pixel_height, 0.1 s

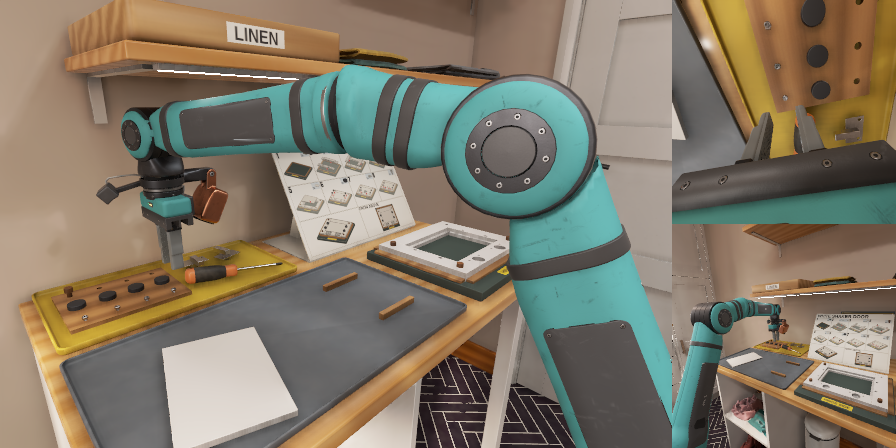R -295 275 654, 1 100 0, -70 1 71, 30. Base. Camera 352, 0 30 95, 100 -1 0

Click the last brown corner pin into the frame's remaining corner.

R128260076500500501500 B500500500
